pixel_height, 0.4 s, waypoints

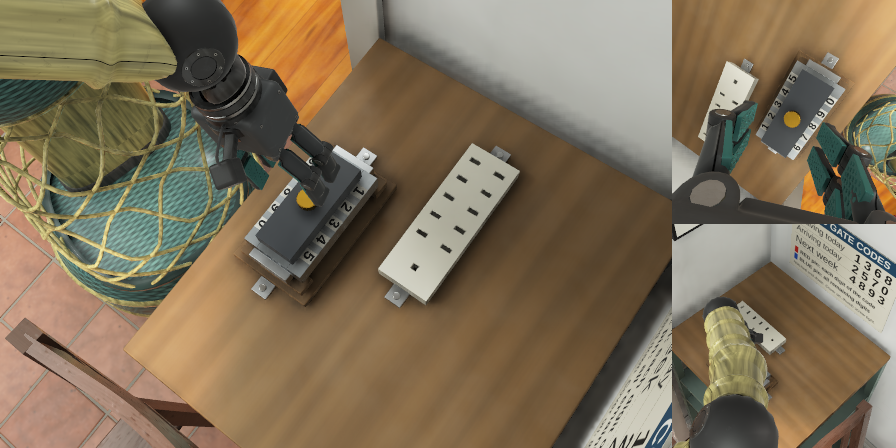R -129 703 334, 23 97 -9, -89 24 39, 70. Camera 858, -11 93 36, 99 11 0

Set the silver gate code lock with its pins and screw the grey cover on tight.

R270153194485482472500
